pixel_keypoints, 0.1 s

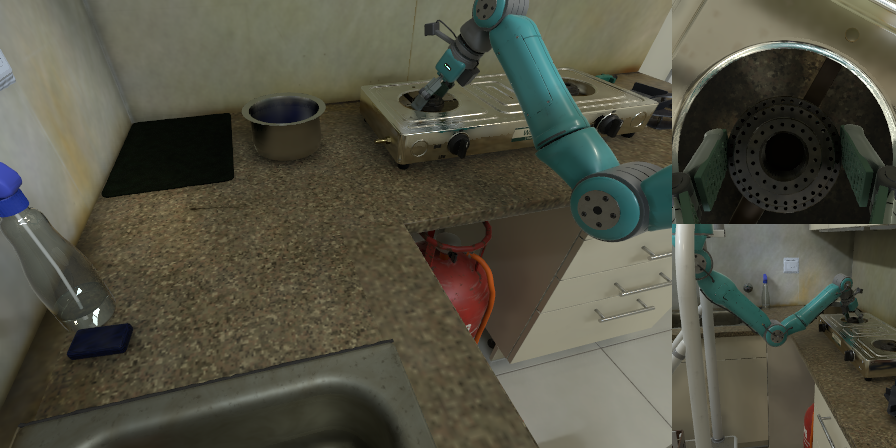R 215 -290 837, -35 44 83, 70 -46 54, 73. Camera 1265, -1 -76 -64

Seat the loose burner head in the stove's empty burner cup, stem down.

R622257505580326510598312499
